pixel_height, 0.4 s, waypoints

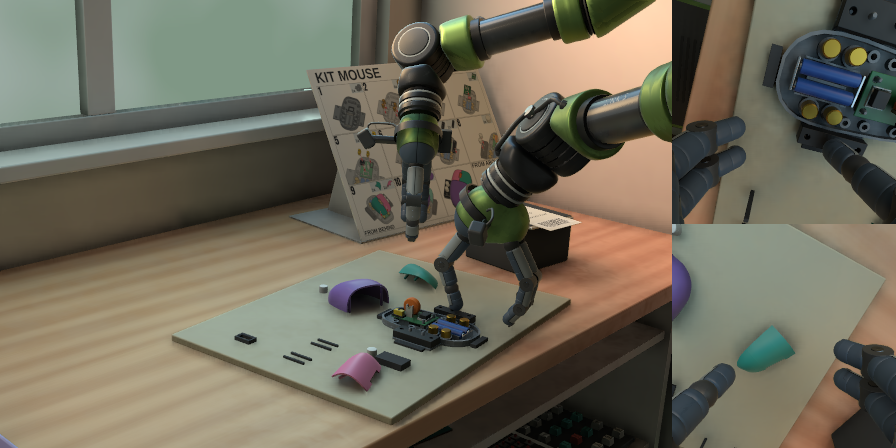R 121 365 1257, 0 100 0, 11 0 99, 71, tips 0 -44 146, 12 43 146, -12 43 147. L 197 418 1070, 0 100 0, -89 0 46, 55, tips 0 37 145, 12 -36 146, -12 -35 146. Base. Camera 457, 1 29 96, 100 -3 0

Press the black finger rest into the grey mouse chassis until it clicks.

R412219092500500500501t500500500i500500500m500500500 L483316024500500500501t500500500i500500500m500500500 B500500500
